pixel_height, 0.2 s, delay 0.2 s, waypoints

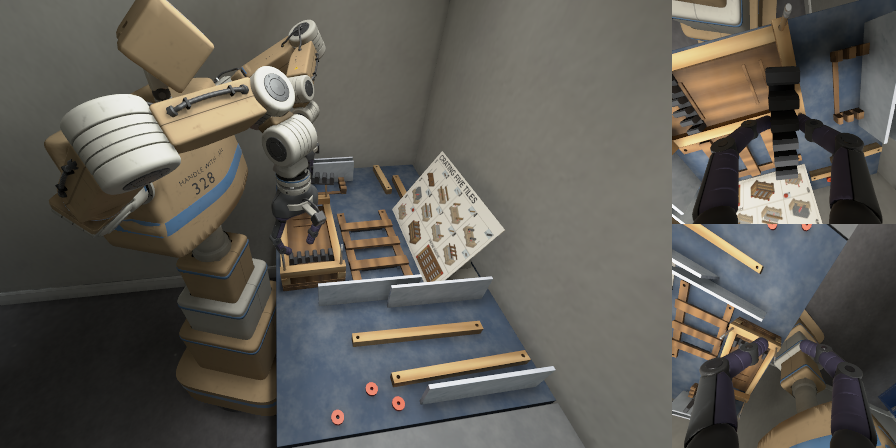R -68 470 450, 0 100 0, -82 0 -58, 36, tips 0 -27 146, 0 26 147. L -79 608 908, 1 99 11, 5 -11 99, 23, tips 0 20 145, 0 -20 146. Base. Camera 821, 1 68 74, 100 -2 0

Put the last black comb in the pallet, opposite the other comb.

R298243350500499500499t500500500i500499500 L299183212498476501485t500475489i500538479 B500500500
